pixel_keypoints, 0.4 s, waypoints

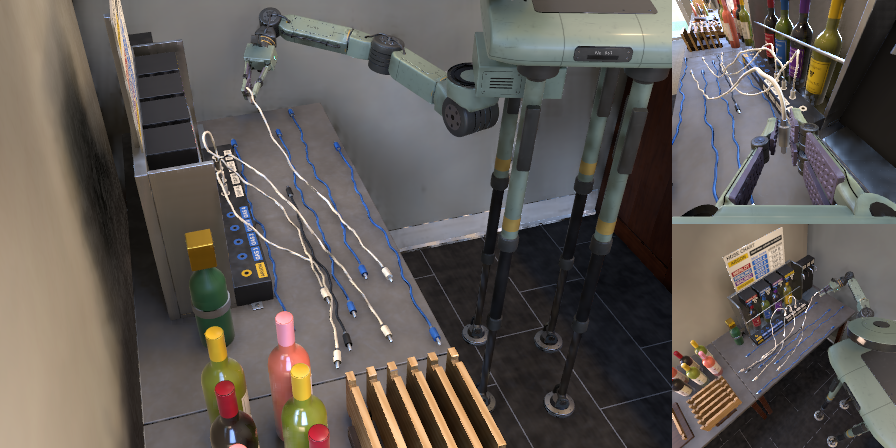R -243 -378 2028, -20 90 -40, -97 -13 19, 14. Base. Camera 1924, -3 -78 -62

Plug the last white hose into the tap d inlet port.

R430305482409337468403335469 B500500500
